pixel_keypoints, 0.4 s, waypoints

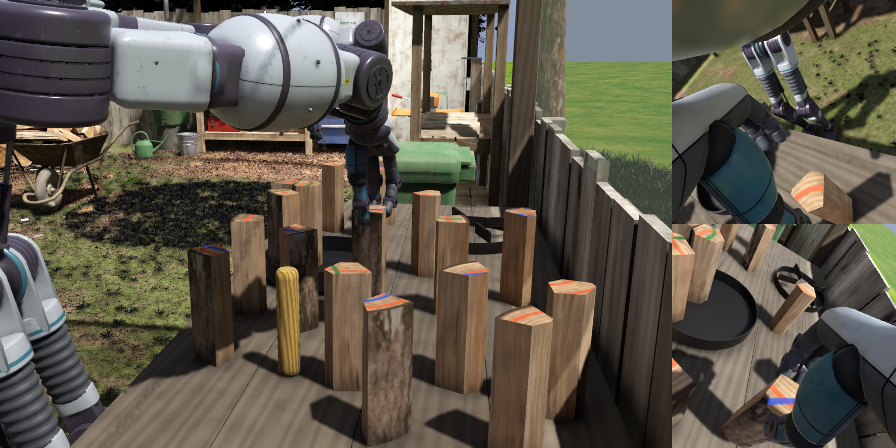R 59 -26 1152, 1 97 26, 43 -24 87, 42, tips 21 25 153, 30 87 154, 5 87 154. L -9 -242 1786, 1 97 26, 77 -17 61, 91, tips 22 -2 153, 30 -113 154, 6 -114 154. Base. Camera 1344, -1 -97 -26

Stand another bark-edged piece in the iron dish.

R505318598505420601506414590t504536490i499477493m500487496 L495290501513356502478363499t500500500m500500500 B500500500
